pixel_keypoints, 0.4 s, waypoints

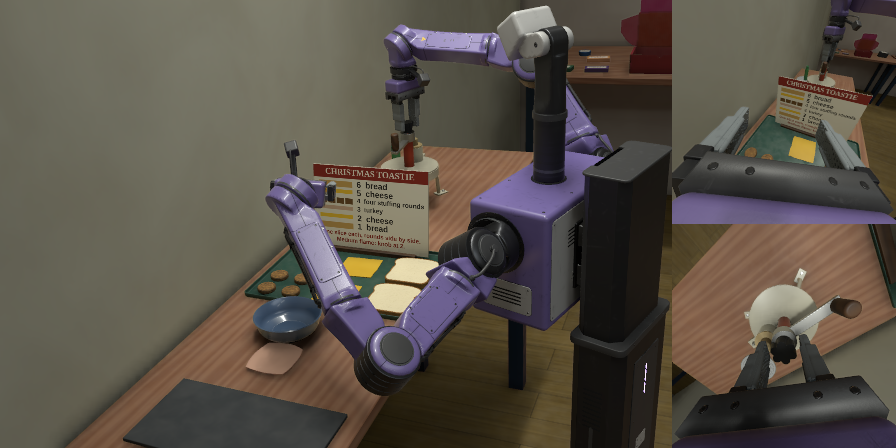R 186 -262 2048, 10 91 41, -76 33 -56, 42. L -60 -75 1601, 9 -16 98, 99 7 -8, 94. Base. Camera 844, -9 -91 -41

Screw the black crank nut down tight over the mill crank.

R567282500574344503565355496 L462454500 B500500500
